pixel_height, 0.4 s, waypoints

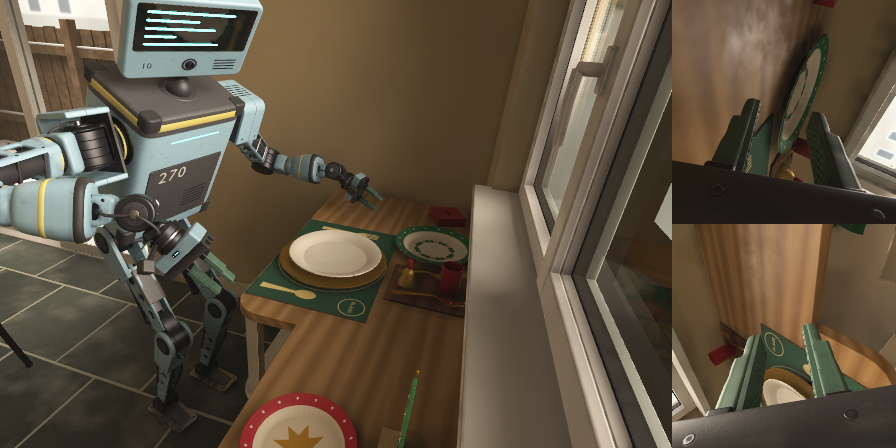R -206 483 688, 71 71 -1, -71 71 0, 31. L 186 605 1426, 76 38 -52, 32 -92 -22, 39. Base. Camera 670, 2 44 90, 100 -5 0

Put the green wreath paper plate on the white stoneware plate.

R221281188 L393213062505527505496 B500500500
